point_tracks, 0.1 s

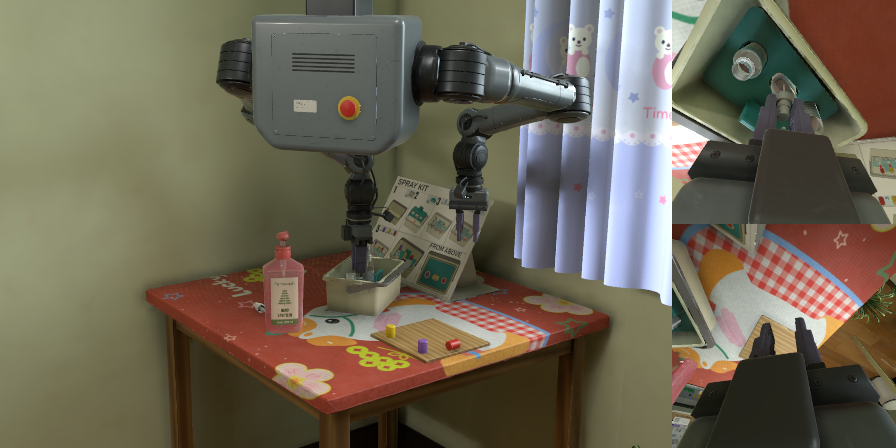R 335 31 2372, 0 97 25, 98 5 -21, 29. L 61 115 2504, 0 97 24, -25 -24 94, 21. Base. Camera 815, 0 -97 -24
0: (468.3, 188.9, 2.343)
1: (457.0, 234.5, 2.377)
2: (476.5, 235.6, 2.367)
10: (358.2, 222.3, 2.475)
11: (355.8, 263.6, 2.523)
12: (359.9, 267.8, 2.485)
base: (0.000, 0.000, 0.000)

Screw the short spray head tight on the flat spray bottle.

0: (468.5, 188.9, 2.342)
1: (457.1, 234.6, 2.377)
2: (476.7, 235.6, 2.366)
10: (357.9, 224.3, 2.474)
11: (358.0, 266.5, 2.513)
12: (357.0, 268.7, 2.493)
